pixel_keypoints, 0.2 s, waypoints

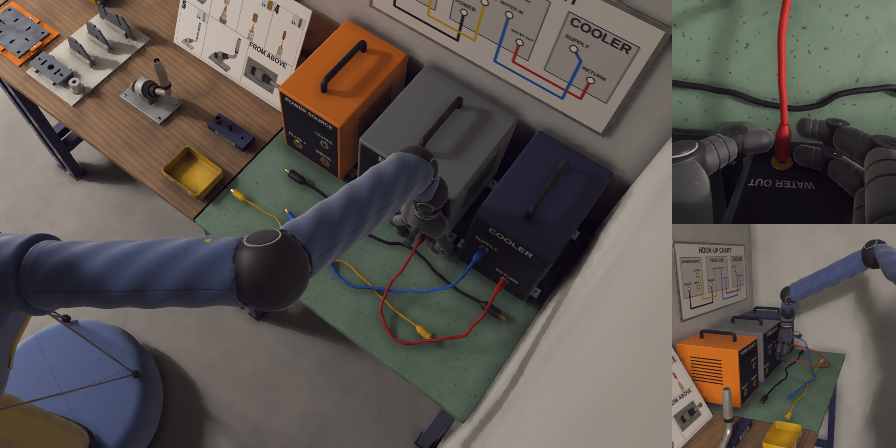R 208 37 1558, 6 39 92, -79 -54 28, 20, tips 0 -22 158, 15 21 160, -15 21 160. Base. Camera 2281, -1 -45 -90

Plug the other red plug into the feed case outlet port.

R585496501t500500501i500499500m500500500 B500500500
